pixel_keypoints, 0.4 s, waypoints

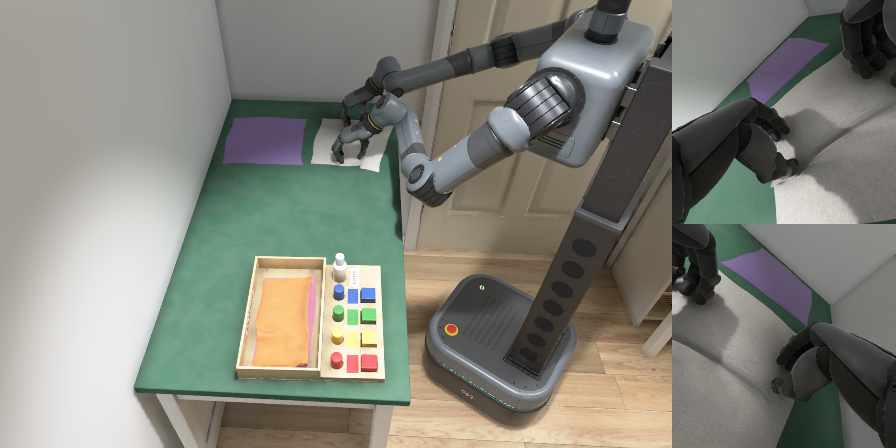R 61 -339 1763, 0 70 72, -99 -8 8, 21, tips 17 28 123, 25 65 124, 6 65 124, -14 66 121. L 48 -217 1646, -2 69 72, 99 10 -7, 41, tips 18 -20 123, 26 -79 125, 6 -77 124, -15 -73 121. Base. Camera 1051, 0 -69 -72

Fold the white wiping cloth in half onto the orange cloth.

R518306504521352504515352503t501508498i500498499m500497499r500495500 L518351503530400502504397503t499513501i500497500m500496500r500497500 B500500500
